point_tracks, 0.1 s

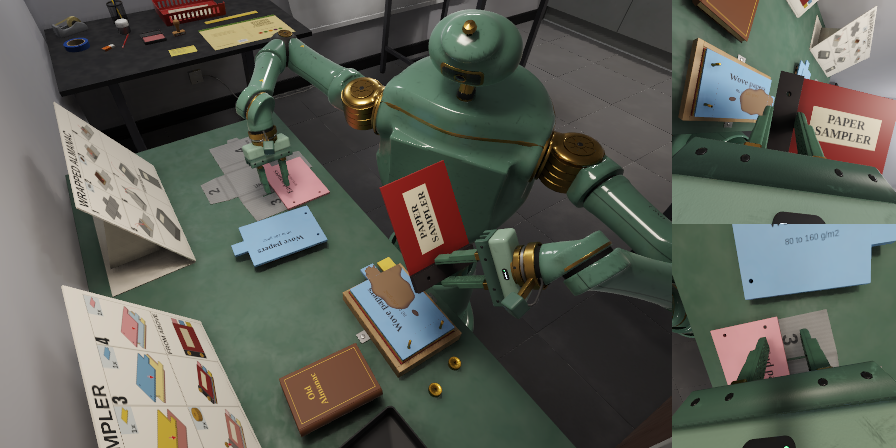R -156 -104 1049, 16 83 53, -85 38 -35, 44. L 189 79 680, -72 12 68, -34 -92 -19, 31. Base. Camera 773, 0 -68 -74
0: (264.1, 140.6, 0.985)
1: (286.5, 179.4, 1.060)
2: (264.3, 187.9, 1.037)
10: (518.7, 265.7, 0.598)
11: (441.6, 255.8, 0.675)
12: (450.1, 282.7, 0.685)
base: (0.000, 0.000, 0.000)

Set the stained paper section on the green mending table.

0: (268.8, 150.0, 0.946)
1: (292.1, 190.1, 1.019)
2: (269.1, 199.2, 0.997)
10: (518.9, 265.8, 0.598)
11: (444.3, 264.1, 0.678)
12: (447.7, 274.6, 0.682)
